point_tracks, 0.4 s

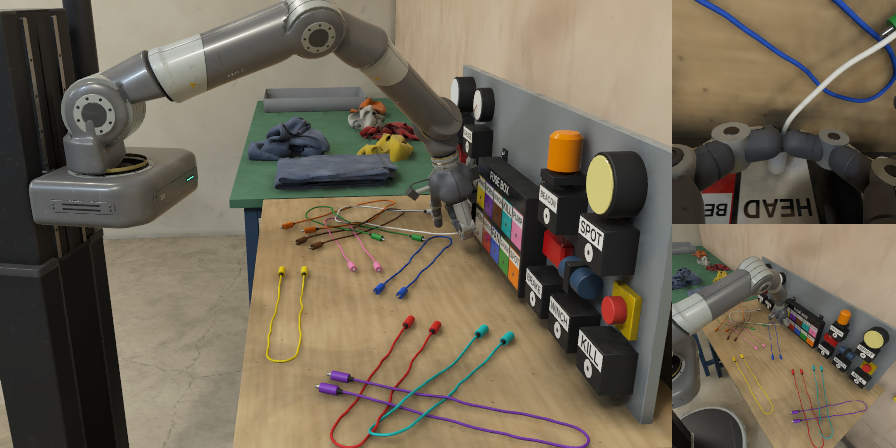R 289 20 1576, 27 85 44, -16 -41 90, 0, tips 0 -13 159, 30 94 176, 0 9 160, -30 104 173. Base. Camera 573, -1 -95 -32
0: (450.8, 185.8, 1.523)
1: (462.7, 233.7, 1.567)
2: (459.8, 230.0, 1.585)
3: (0.000, -0.013, 0.159)
4: (0.030, 0.094, 0.176)
5: (0.000, 0.009, 0.160)
6: (-0.030, 0.104, 0.173)
base: (0.000, 0.000, 0.000)

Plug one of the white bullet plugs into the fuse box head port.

0: (450.1, 184.5, 1.521)
1: (462.6, 232.2, 1.566)
2: (459.7, 228.6, 1.584)
3: (0.000, -0.002, 0.152)
5: (0.000, -0.006, 0.151)
6: (-0.030, 0.108, 0.170)
base: (0.000, 0.000, -0.001)
